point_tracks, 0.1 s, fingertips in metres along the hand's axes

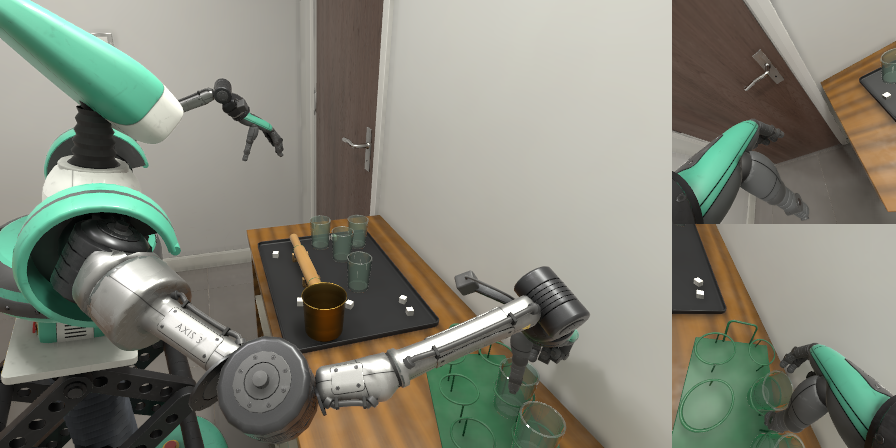R 290 225 635, -2 90 43, 58 -34 74, 68, tips 15 5 124, 24 88 126, 6 88 125, -10 40 66, -22 39 59. L -227 -215 1266, -2 90 43, -85 21 -48, 96, tips 15 12 123, 21 -104 125, 4 -107 126, -13 -107 122, -28 -103 103. Base. Camera 1387, 2 -90 -44
0: (539.0, 304.1, 0.583)
1: (513.1, 384.3, 0.603)
2: (527.1, 350.4, 0.668)
3 thumb: (0.015, 0.005, 0.124)
4 index: (0.024, 0.088, 0.126)
5 middle: (0.006, 0.088, 0.125)
6 ring: (-0.010, 0.040, 0.066)
7 little: (-0.022, 0.039, 0.059)
10: (260.1, 114.9, 1.214)
11: (244.5, 156.4, 1.238)
12: (279.3, 151.6, 1.294)
13 thumb: (0.015, 0.012, 0.123)
14 index: (0.021, -0.104, 0.125)
15 middle: (0.004, -0.107, 0.126)
16 ring: (-0.013, -0.107, 0.122)
17 little: (-0.028, -0.103, 0.103)
base: (0.000, 0.000, 0.000)

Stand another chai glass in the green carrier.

0: (521.9, 278.6, 0.597)
1: (496.1, 359.2, 0.614)
2: (513.2, 326.0, 0.685)
3 thumb: (0.015, 0.001, 0.124)
4 index: (0.023, 0.092, 0.125)
5 middle: (0.006, 0.092, 0.125)
7 little: (-0.021, 0.039, 0.059)
10: (259.9, 114.8, 1.214)
11: (244.3, 156.3, 1.238)
12: (279.1, 151.5, 1.294)
14 index: (0.021, -0.106, 0.124)
17 little: (-0.028, -0.105, 0.103)
